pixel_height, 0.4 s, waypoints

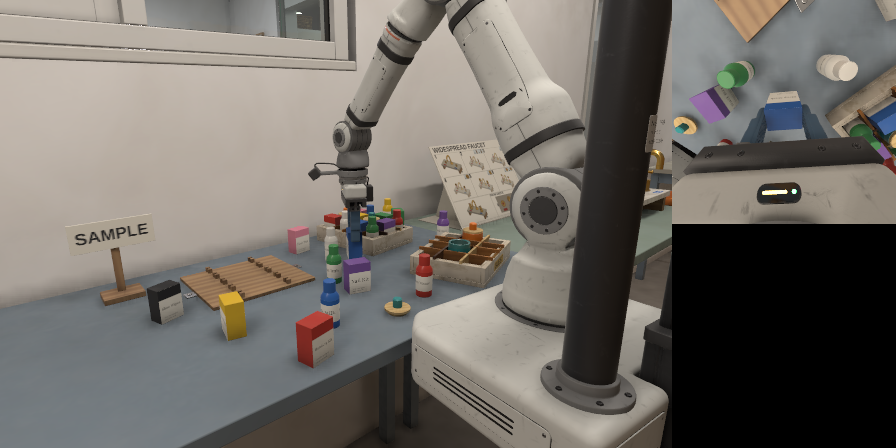R 33 277 965, 0 100 0, -8 0 100, 47. Base. Camera 368, -1 25 97, 100 3 0

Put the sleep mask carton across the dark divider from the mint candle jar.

R377204157500531499490 B500500500
